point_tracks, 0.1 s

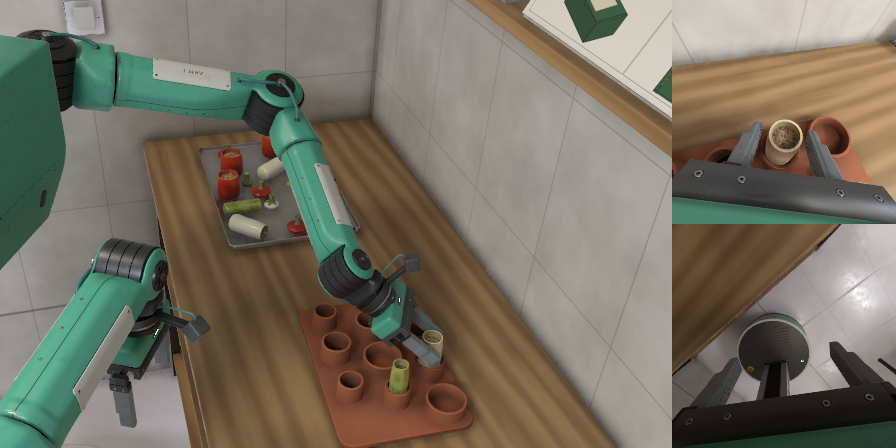R -267 227 1076, -5 82 57, -19 55 -81, 110. L 169 209 1331, 73 62 27, -17 56 -81, 54. Base. Camera 1854, 5 -82 -57
0: (136.4, 321.1, 1.008)
1: (162.3, 352.8, 1.129)
2: (125.6, 420.1, 1.024)
10: (382.5, 302.2, 1.298)
11: (430.6, 358.2, 1.301)
12: (433.4, 329.0, 1.361)
base: (0.000, 0.000, 0.000)

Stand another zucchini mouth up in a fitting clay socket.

0: (136.2, 321.0, 1.007)
1: (162.1, 352.6, 1.129)
2: (125.4, 419.9, 1.023)
10: (384.4, 279.9, 1.276)
11: (432.5, 337.7, 1.279)
12: (435.5, 308.9, 1.339)
